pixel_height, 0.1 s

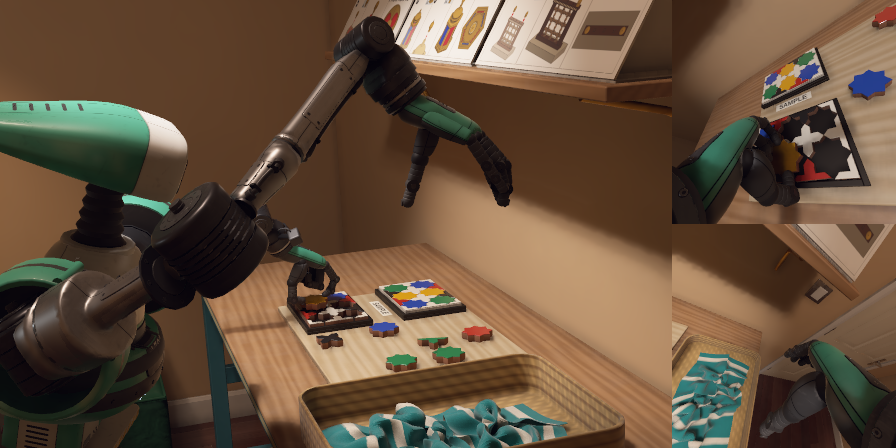R 135 248 1185, 0 100 0, 100 0 -7, 96, tips 15 -12 123, 21 106 124, 4 106 125, -13 107 122, -28 104 102. L -83 592 1854, 0 100 -1, -82 0 -58, 26, tips 16 -19 107, 16 -76 108, 6 -45 62, -10 -43 56, -22 -42 51. Base. Camera 636, -1 23 97, 100 6 0

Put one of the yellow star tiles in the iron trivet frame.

R453195388 L312304040500500500485t500494498i501507498m500500500r500500500l501500500 B500500500
